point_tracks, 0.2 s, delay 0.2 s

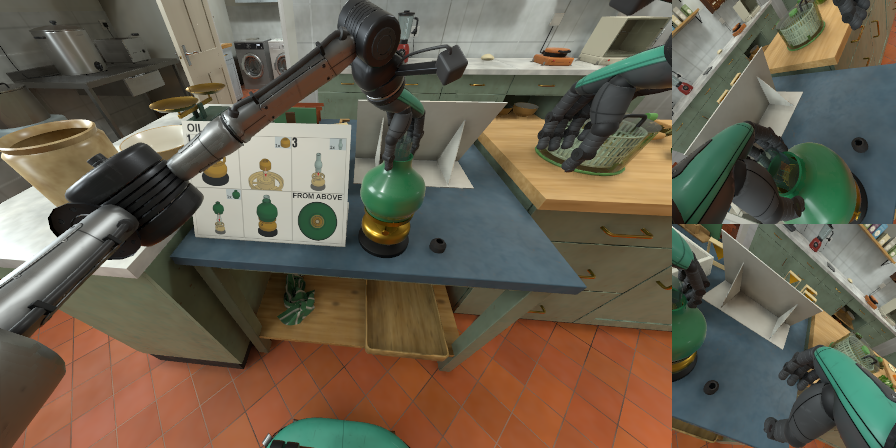R 336 -110 336, 1 72 70, 19 -69 70, 51, tips 15 14 125, 21 80 126, 4 80 126, -12 80 122, -27 82 109. L 126 -134 446, 3 72 70, -69 52 -50, 59, tips 15 -11 124, 21 -85 126, 4 -86 126, -13 -79 122, -28 -82 109. Base. Head 5 37. Camera 461, -1 -72 -69
0: (632.8, 49.0, 0.252)
1: (572.2, 161.4, 0.311)
2: (547.7, 139.8, 0.360)
3: (0.015, 0.014, 0.125)
4: (0.021, 0.080, 0.126)
5: (0.004, 0.080, 0.126)
6: (-0.012, 0.080, 0.122)
7: (-0.027, 0.082, 0.109)
10: (410.9, 86.9, 0.362)
11: (387.2, 163.4, 0.426)
12: (408.9, 148.7, 0.466)
13: (0.015, -0.011, 0.124)
14: (0.021, -0.085, 0.126)
15: (0.004, -0.086, 0.126)
16: (-0.013, -0.079, 0.122)
17: (-0.028, -0.082, 0.109)
base: (0.000, 0.000, 0.000)
head: (0.090, 0.642)

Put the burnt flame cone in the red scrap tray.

0: (528.9, 118.0, 0.338)
1: (498.8, 195.8, 0.397)
2: (483.5, 174.2, 0.447)
4: (0.021, 0.079, 0.126)
5: (0.004, 0.079, 0.126)
10: (417.7, 36.4, 0.318)
11: (388.7, 131.2, 0.378)
12: (415.1, 116.3, 0.424)
13: (0.015, -0.004, 0.124)
14: (0.021, -0.089, 0.126)
15: (0.004, -0.088, 0.126)
16: (-0.013, -0.089, 0.122)
17: (-0.027, -0.088, 0.109)
